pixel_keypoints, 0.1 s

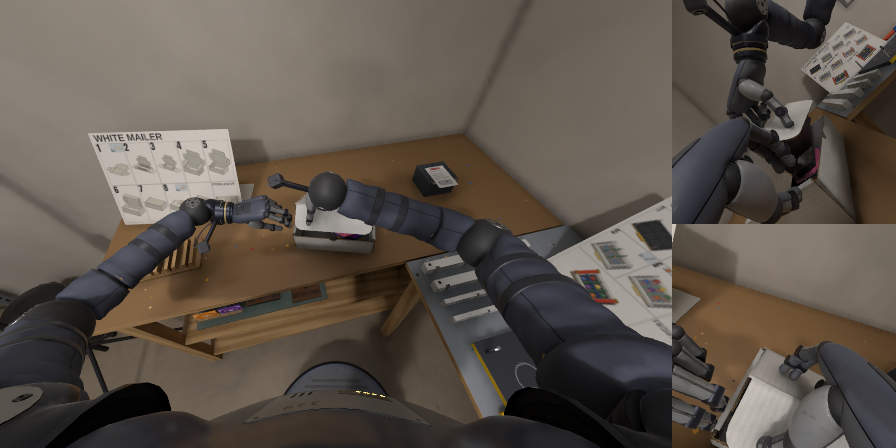R -70 -43 637, -25 54 80, 9 -81 58, 73, tips 15 3 124, 24 91 125, 6 90 125, -10 40 66, -21 39 60. L -154 3 653, 62 33 71, -77 40 50, 23, tips 16 -28 124, 24 -65 125, 6 -65 125, -10 -40 66, -21 -39 59. Base. Head 1 52. Camera 631, 0 -62 -79

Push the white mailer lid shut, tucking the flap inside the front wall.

R483432501472493504477460497t499501500i500500500m500498500r500500500l501500499 L414483513447508508454502515t499496500i500505500m500505500r500500500l500500500 B500500500
